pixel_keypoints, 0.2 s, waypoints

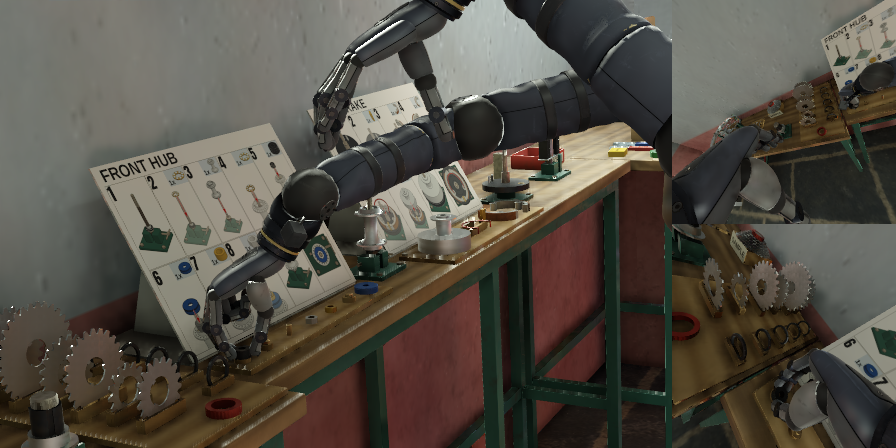R -124 163 1483, 7 97 22, -100 6 2, 16, tips 15 31 124, 23 61 126, 6 62 125, -10 40 62, -21 40 56. L 52 -93 1141, 7 97 22, 99 -4 -14, 96, tips 15 12 123, 21 -106 124, 4 -106 125, -13 -107 122, -28 -104 102. Base. Camera 1353, -7 -97 -22

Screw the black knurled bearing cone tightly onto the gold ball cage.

R397544499413673499397675499t501513496i499492498m500494498r500500497l500501496 L542185500 B500500500
